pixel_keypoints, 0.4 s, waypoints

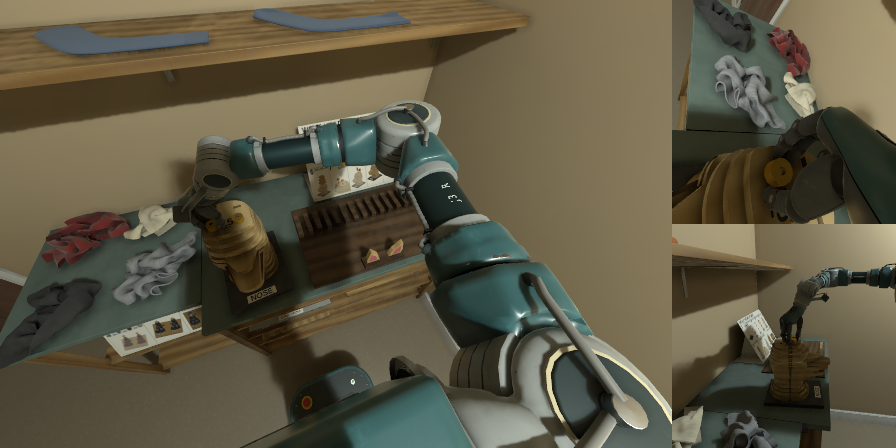R -309 1 558, 1 59 81, -97 -19 15, 31, tips 15 24 125, 24 70 126, 6 70 125, -10 40 65, -21 39 59. Base. Head -20 53. Camera 721, 0 -59 -80

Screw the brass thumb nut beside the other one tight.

R349447501384495515367502485t500507499i500494499m501496501r500501501l500500501 B500500500 E500500
